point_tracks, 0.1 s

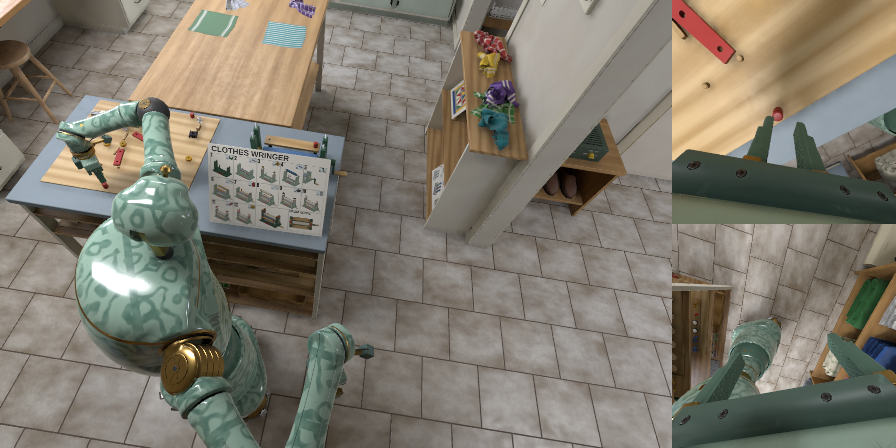R -26 350 901, -8 54 84, 37 80 -48, 110. L -866 -175 1384, -8 54 83, 58 71 -40, 28. Base. Camera 1219, 9 -54 -84
0: (327.1, 357.0, 0.801)
1: (314.7, 343.2, 0.932)
2: (333.9, 396.7, 0.870)
10: (84.5, 152.6, 1.284)
11: (102.0, 179.7, 1.375)
12: (97.7, 171.2, 1.394)
base: (0.000, 0.000, 0.000)

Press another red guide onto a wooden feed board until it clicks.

10: (84.6, 152.6, 1.284)
11: (102.0, 179.7, 1.375)
12: (97.7, 171.1, 1.394)
